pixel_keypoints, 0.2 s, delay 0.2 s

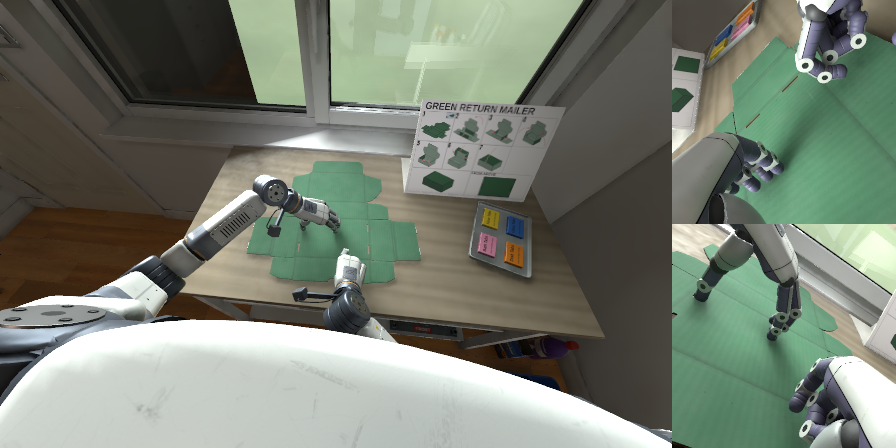R 16 142 662, -6 33 94, 21 -92 33, 30, tips 14 15 107, 16 76 107, 6 44 74, -10 40 66, -21 39 60. L -55 17 733, 3 44 90, -100 -2 5, 89, tips 11 5 124, 18 -98 125, 3 -99 125, -12 -94 122, -27 -96 107. Base. Head 10 57. Camera 1376, 0 -55 -84

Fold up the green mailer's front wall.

R520572491504572504502554481t503504499i500500500m500500500r500500500l501500500 L479485524468511517497513521t504497501i503501501m501500500r500500500l500500500 B500500500 E501499
